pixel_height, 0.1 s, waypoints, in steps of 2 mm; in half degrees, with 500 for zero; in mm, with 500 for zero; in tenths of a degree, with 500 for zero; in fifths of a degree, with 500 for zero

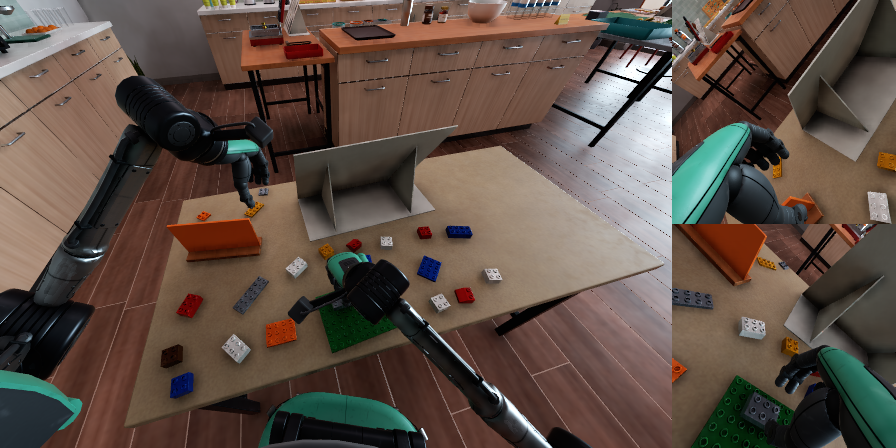R 2 473 223, 0 100 0, -31 0 95, 39, tips 15 20 124, 24 74 125, 7 74 125, -10 41 66, -21 39 59. L -167 303 359, 0 100 0, -12 0 -99, 55, tips 15 -12 124, 21 -82 126, 4 -82 125, -12 -82 122, -28 -85 109. Base. Head 7 40. Camera 1264, -1 75 66, 100 2 0

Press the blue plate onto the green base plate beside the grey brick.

R340288397500500500501t500501500i500501500m499501500r500499500l500500501 L255189480500500500501t500500500i500499500m500501500r500499500l500500500 B500500500 E496497
